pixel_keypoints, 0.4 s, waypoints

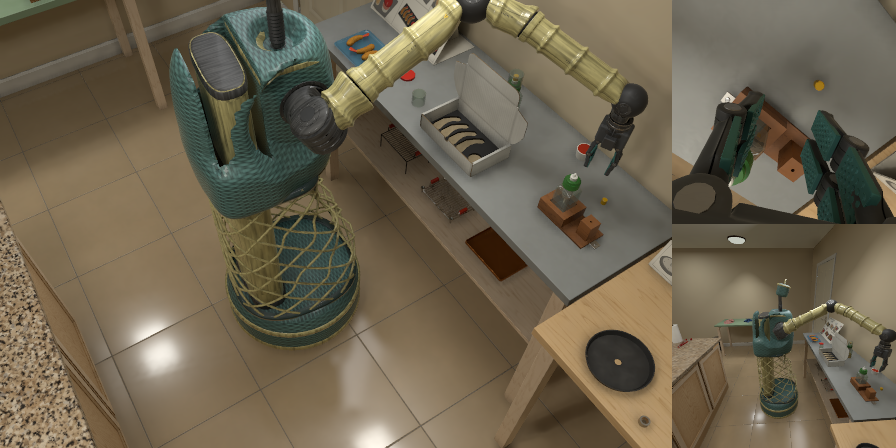R 753 -177 1848, 0 60 80, 84 44 -33, 47. Base. Camera 1569, -2 -60 -80

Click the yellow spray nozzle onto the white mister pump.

R789387525764430517785429529 B500500500
